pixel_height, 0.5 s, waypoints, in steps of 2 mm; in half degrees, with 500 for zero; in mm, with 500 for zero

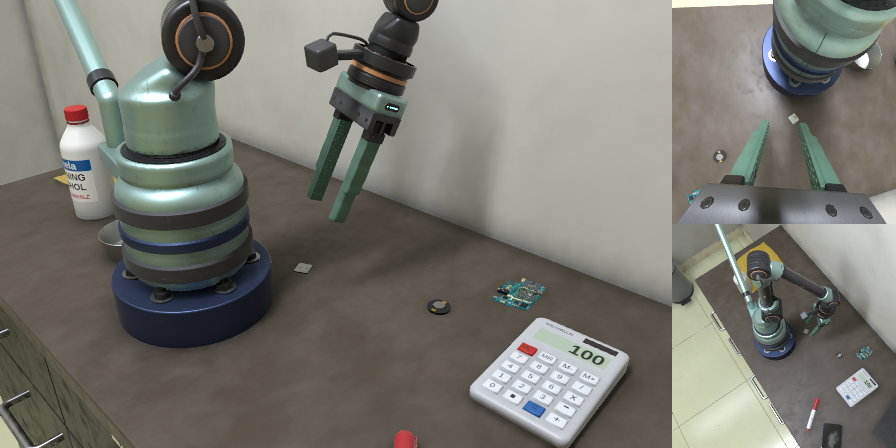R -14 293 615, -37 92 -10, -49 -10 87, 43. Camera 1262, -1 47 88, 100 2 0

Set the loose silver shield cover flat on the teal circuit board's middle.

R308239453488501503497
